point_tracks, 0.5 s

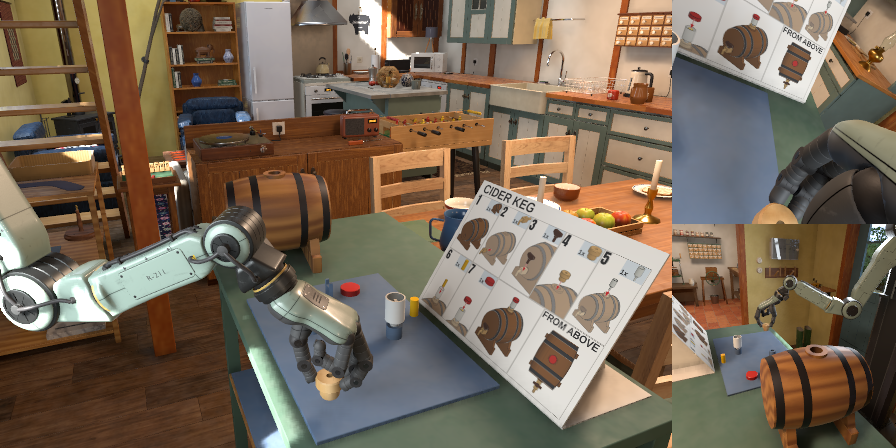R -11 229 776, 1 93 36, 99 4 -13, 35, tips 20 29 149, 31 83 150, 8 83 149, -14 50 69. Camera 569, -1 -93 -36
0: (326.8, 303.9, 0.733)
1: (310.4, 371.3, 0.779)
2: (346.0, 374.1, 0.772)
3: (0.020, 0.029, 0.149)
4: (0.031, 0.083, 0.150)
5: (0.008, 0.083, 0.149)
6: (-0.014, 0.050, 0.069)

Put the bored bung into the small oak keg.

0: (320.6, 261.5, 0.746)
1: (309.2, 330.8, 0.790)
2: (335.0, 331.9, 0.787)
3: (0.021, 0.046, 0.144)
4: (0.030, 0.075, 0.148)
5: (0.008, 0.073, 0.147)
6: (-0.014, 0.051, 0.068)
